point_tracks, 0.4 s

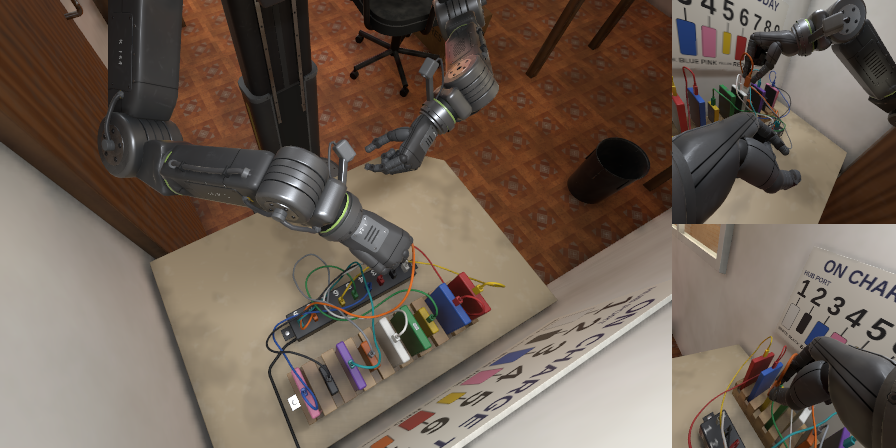R 90 36 536, 31 27 91, 80 44 -41, 1, tips 13 29 105, 13 47 107, 5 37 53, -9 36 47, -18 35 43. L 62 -119 642, -85 14 51, 5 -94 34, 12, tips 12 -22 105, 13 -57 105, 5 -36 62, -8 -34 56, -18 -33 50. Base. Camera 759, 1 -43 -90
0: (379.0, 225.6, 0.426)
1: (389.2, 243.7, 0.540)
2: (401.5, 250.3, 0.531)
3: (0.013, 0.029, 0.105)
4: (0.013, 0.047, 0.107)
5: (0.005, 0.037, 0.053)
6: (-0.009, 0.036, 0.047)
7: (-0.018, 0.035, 0.043)
10: (436.8, 138.9, 0.581)
11: (370.1, 148.4, 0.647)
12: (369.9, 164.3, 0.636)
13: (0.012, -0.022, 0.105)
14: (0.013, -0.057, 0.105)
15: (0.005, -0.036, 0.062)
16: (-0.008, -0.034, 0.056)
17: (-0.018, -0.033, 0.050)
base: (0.000, 0.000, 0.000)

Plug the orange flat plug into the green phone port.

0: (356.0, 198.1, 0.454)
1: (373.5, 217.9, 0.567)
2: (385.5, 220.8, 0.559)
3: (0.015, 0.049, 0.098)
4: (0.018, 0.025, 0.098)
5: (0.005, 0.037, 0.054)
6: (-0.009, 0.037, 0.047)
10: (438.3, 140.6, 0.580)
11: (371.4, 149.2, 0.646)
12: (370.9, 165.1, 0.635)
14: (0.012, -0.057, 0.105)
15: (0.005, -0.037, 0.062)
17: (-0.017, -0.033, 0.050)
